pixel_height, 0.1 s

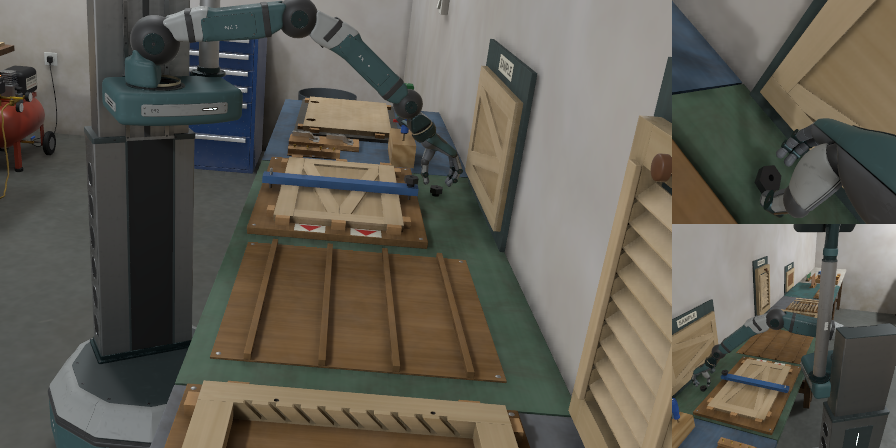R 328 616 1914, 0 100 0, 99 0 15, 46, tips 15 16 124, 24 78 125, 6 77 125. Base. Camera 643, 3 37 93, 100 -8 0

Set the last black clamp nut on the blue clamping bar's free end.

R436184011500500500501t500500500i500500500m500500500 B500500500
